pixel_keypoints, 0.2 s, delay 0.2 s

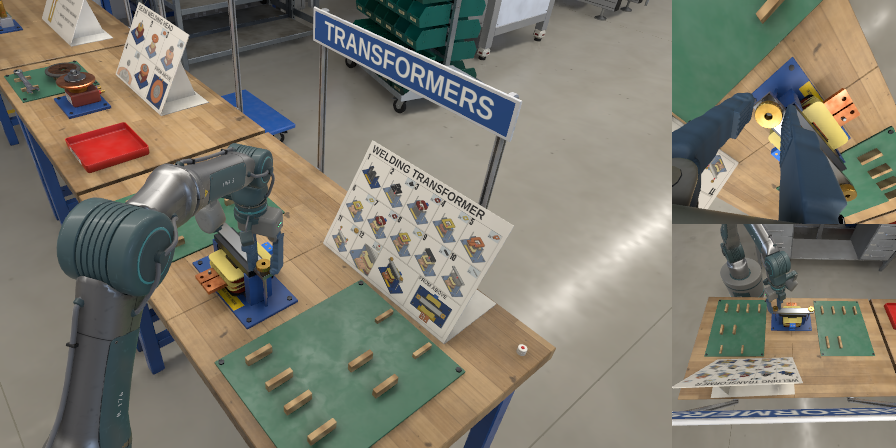R -173 84 1144, -4 77 63, -95 -22 21, 38. Base. Camera 929, 4 -77 -63

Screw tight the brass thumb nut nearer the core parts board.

R417499488432555507408572470 B500500500
